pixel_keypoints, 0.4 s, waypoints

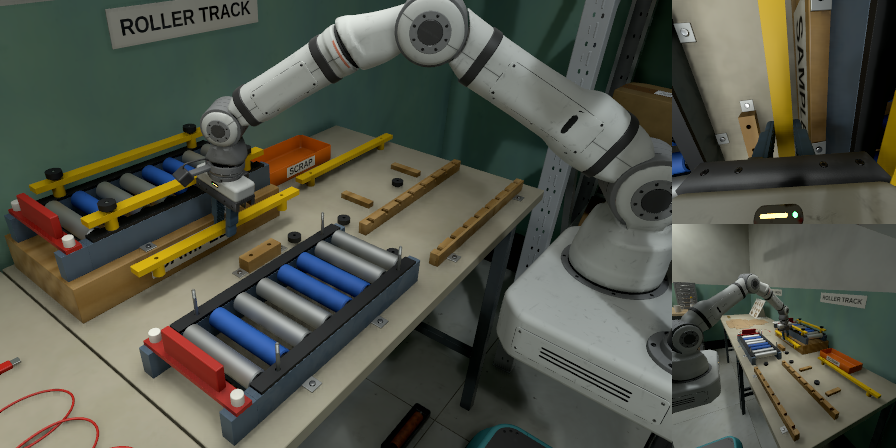R -217 4 1024, -13 79 59, -76 -46 45, 24. Base. Camera 622, 2 -85 -52

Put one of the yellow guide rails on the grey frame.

R404384408412480411399470409 B500500500
